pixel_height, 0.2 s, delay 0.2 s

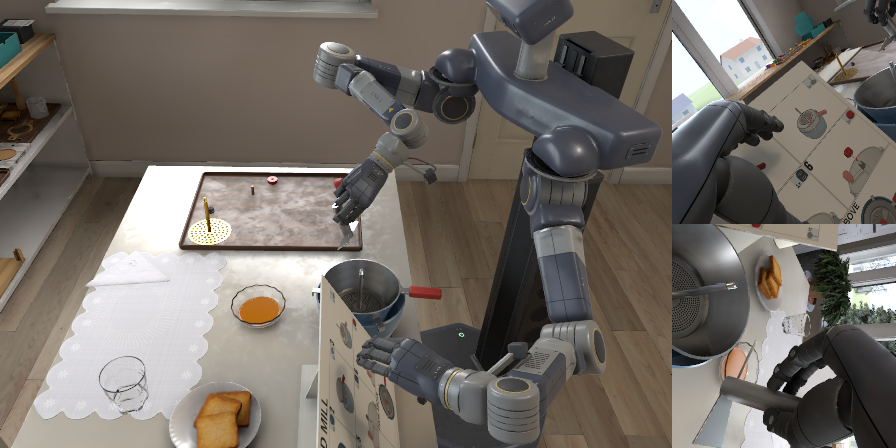R 30 759 1029, -54 82 18, -33 -2 -94, 14, tips 15 31 124, 24 59 126, 6 61 124, -10 43 56, -22 42 51. L 115 771 610, -29 87 41, 70 48 -53, 96, tips 15 12 123, 21 -106 124, 4 -106 125, -13 -107 122, -28 -104 102. Base. Camera 992, 1 61 80, 100 -2 0

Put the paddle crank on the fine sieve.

R359235241511501526486t502521493i497487495m499492496r500500500l501500500 L397371221500500500500 B500500500
